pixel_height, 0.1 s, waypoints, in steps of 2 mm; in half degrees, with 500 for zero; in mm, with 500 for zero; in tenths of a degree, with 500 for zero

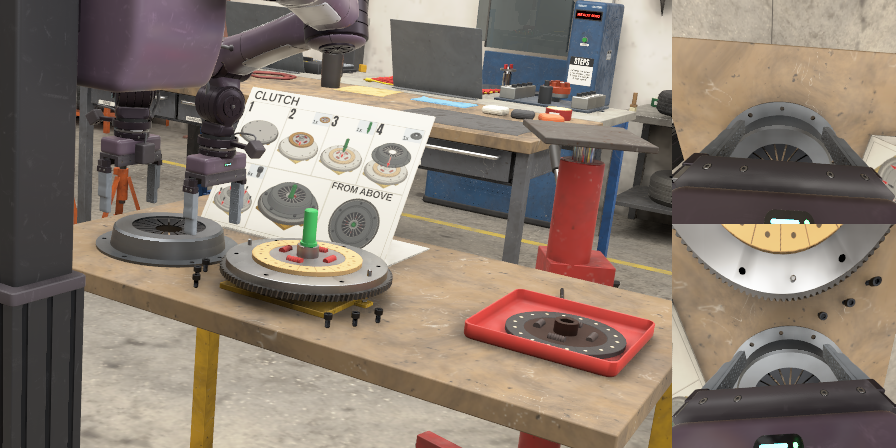R -177 430 1645, 0 100 0, -53 0 -85, 110. L -346 430 1751, 0 100 0, 54 0 84, 110. Base. Camera 1296, 2 24 97, 100 -9 0

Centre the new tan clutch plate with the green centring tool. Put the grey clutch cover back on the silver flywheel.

R212229426500500500501 L128207425 B501500500
